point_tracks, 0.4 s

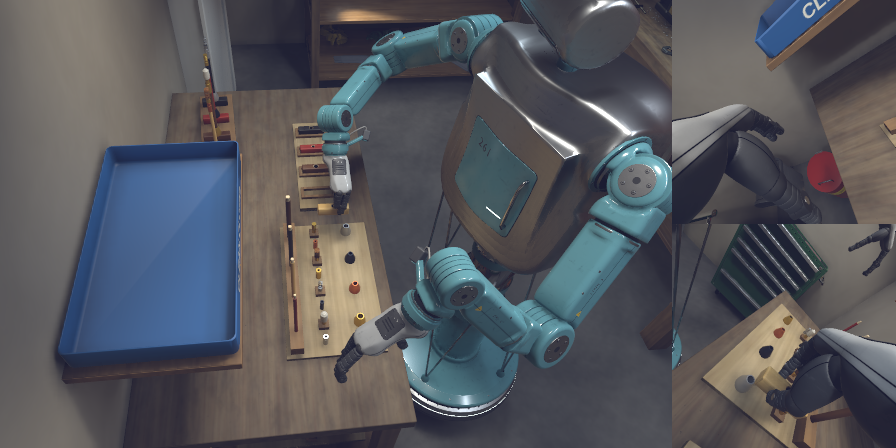R 7 -47 1342, -9 68 73, 12 73 -67, 7, tips 16 32 124, 16 64 125, 7 44 63. L 60 222 871, -4 63 77, 90 -31 29, 96, tips 15 12 123, 21 -106 124, 4 -106 125. Base. Camera 1104, 4 -63 -77
0: (342.7, 169.5, 1.255)
1: (337.3, 201.2, 1.351)
2: (338.5, 208.5, 1.333)
3: (0.016, 0.032, 0.124)
4: (0.016, 0.064, 0.125)
5: (0.007, 0.044, 0.063)
10: (378.5, 321.1, 0.778)
11: (401.5, 343.2, 0.888)
12: (339.9, 369.9, 0.854)
13: (0.015, 0.012, 0.123)
14: (0.021, -0.106, 0.124)
15: (0.004, -0.106, 0.125)
base: (0.000, 0.000, 0.000)

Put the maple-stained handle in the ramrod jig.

0: (331.5, 144.6, 1.317)
1: (326.1, 178.4, 1.408)
2: (326.9, 183.3, 1.394)
3: (0.017, 0.045, 0.120)
4: (0.017, 0.052, 0.122)
5: (0.007, 0.045, 0.063)
10: (378.5, 321.2, 0.778)
11: (401.5, 343.3, 0.888)
12: (339.9, 370.0, 0.854)
